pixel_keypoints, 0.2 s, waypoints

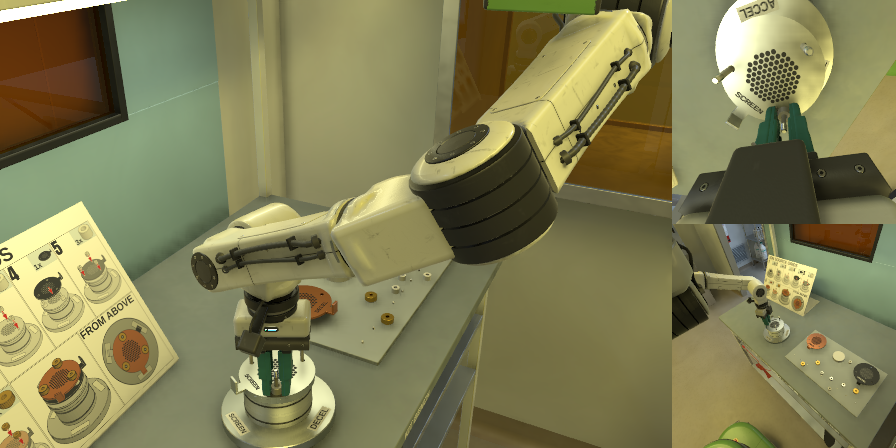R -81 217 882, 0 89 45, 100 0 -1, 15. Base. Camera 688, 0 -89 -45

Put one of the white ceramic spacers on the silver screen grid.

R436626500424734500456735500 B500501500
